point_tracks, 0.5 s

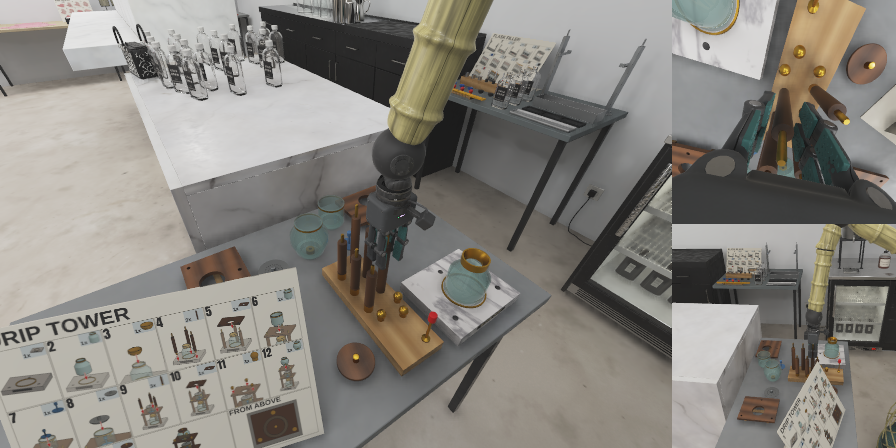R 105 60 661, 1 76 64, -83 36 -42, 34. Camera 1382, 0 -77 -64
0: (390.2, 206.0, 0.583)
1: (393.8, 246.1, 0.672)
2: (374.3, 256.2, 0.649)

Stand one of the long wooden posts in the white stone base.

0: (390.0, 206.1, 0.584)
1: (387.6, 249.2, 0.665)
2: (380.4, 253.0, 0.657)
